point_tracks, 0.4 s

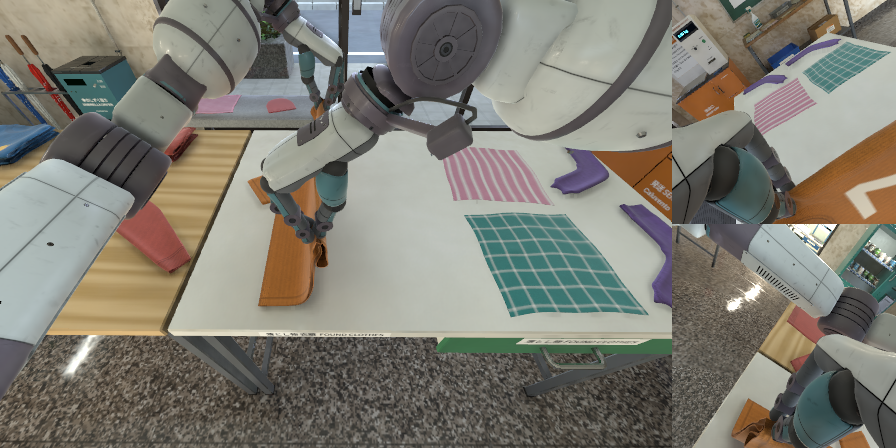R -37 5 366, 0 67 75, -100 0 0, 0, tips 20 46 154, 31 61 154, 6 62 154. L -32 -303 643, 0 67 74, -100 -1 1, 0, tips 20 -47 154, 28 -66 156, 6 -62 154. Base. Head 0 48. Camera 1274, 0 -67 -74
0: (300.8, 153.3, 0.277)
1: (315.9, 226.9, 0.366)
2: (301.7, 226.9, 0.366)
3: (0.020, 0.046, 0.154)
4: (0.031, 0.061, 0.154)
5: (0.006, 0.062, 0.154)
10: (320.2, 43.8, 0.554)
11: (318.2, 101.0, 0.643)
12: (326.3, 101.0, 0.643)
13: (0.020, -0.047, 0.154)
14: (0.028, -0.066, 0.156)
15: (0.006, -0.062, 0.154)
base: (0.000, 0.000, 0.000)
head: (0.003, 0.838)

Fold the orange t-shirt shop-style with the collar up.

0: (318.2, 168.1, 0.291)
1: (328.6, 235.4, 0.380)
2: (315.0, 235.4, 0.380)
3: (0.026, 0.083, 0.139)
4: (0.029, 0.039, 0.144)
5: (0.007, 0.051, 0.149)
10: (328.7, 54.1, 0.568)
11: (325.6, 108.6, 0.657)
12: (333.5, 108.7, 0.657)
13: (0.025, -0.084, 0.138)
14: (0.029, -0.041, 0.144)
15: (0.007, -0.051, 0.148)
